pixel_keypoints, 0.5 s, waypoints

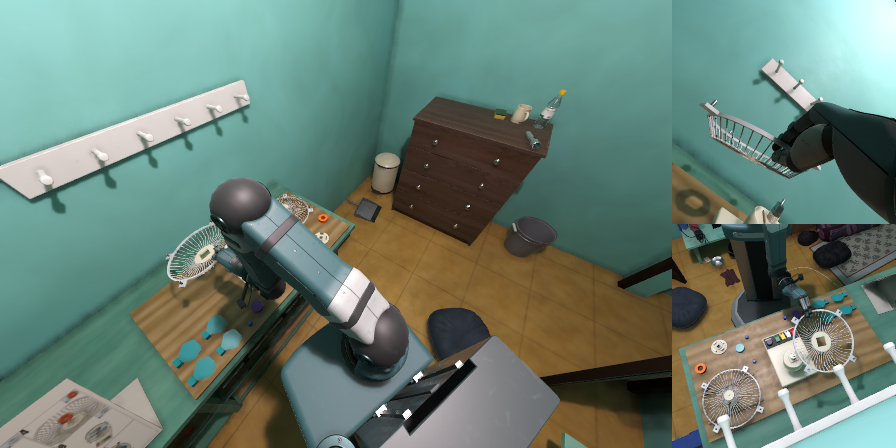R -394 117 756, -69 4 72, -49 -76 -43, 0, tips 14 40 124, 21 52 125, 4 54 125. Base. Camera 1666, 0 -64 -77

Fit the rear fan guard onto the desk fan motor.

R417532557408529560404522562t505513495i499490496m501494497 B500500500
